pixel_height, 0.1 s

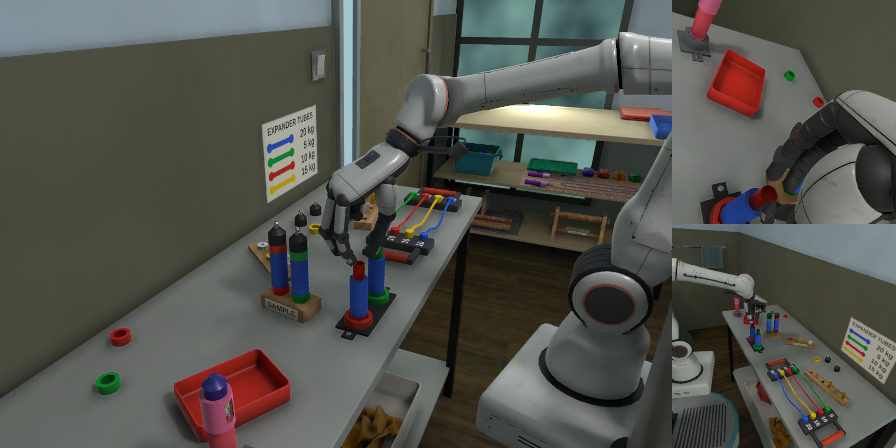R 39 410 803, -3 100 2, -94 -2 -34, 22, tips 21 45 177, 34 88 178, 8 88 178, -14 58 88, -30 55 79. Base. Camera 567, 0 41 91, 100 1 0

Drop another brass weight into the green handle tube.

R360240168501501501510t500495500i500504500m500506500r500500502l501500503 B500500500
